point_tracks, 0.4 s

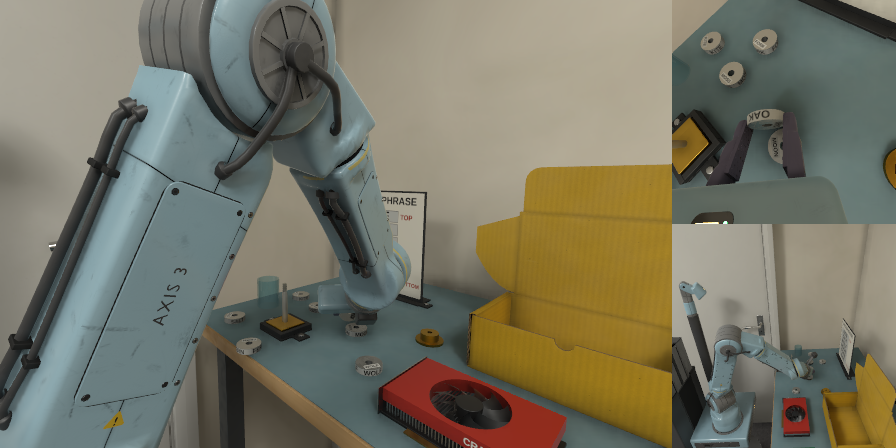R 43 161 635, -6 49 87, 100 -1 8, 36. Base. Camera 1125, 1 -99 -12
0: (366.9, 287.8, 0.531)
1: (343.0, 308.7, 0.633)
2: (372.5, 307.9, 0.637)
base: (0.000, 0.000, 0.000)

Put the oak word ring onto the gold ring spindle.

0: (364.9, 267.6, 0.552)
1: (352.3, 305.0, 0.639)
2: (362.8, 304.7, 0.640)
